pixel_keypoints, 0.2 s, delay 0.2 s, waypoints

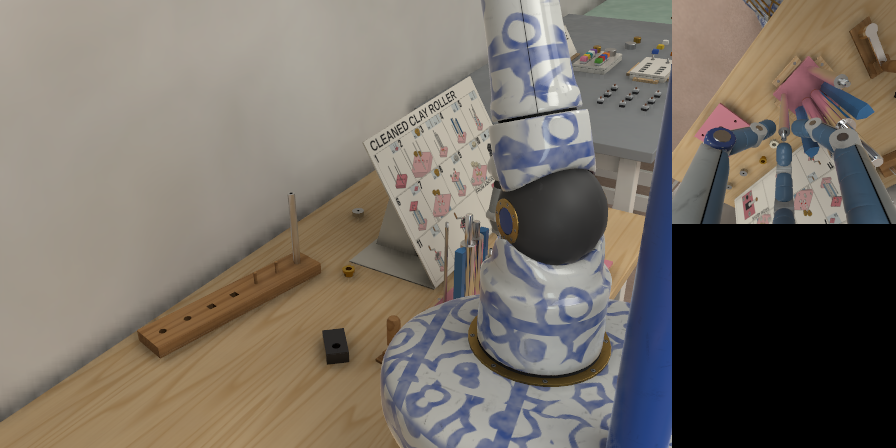R 283 5 1195, 5 88 48, -92 -14 35, 21, tips 0 -19 147, 16 9 146, -16 10 147. Base. Camera 785, -5 -87 -48

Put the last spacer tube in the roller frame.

R670344478679454479649449481t500497500i503502500m498501500 B500500500
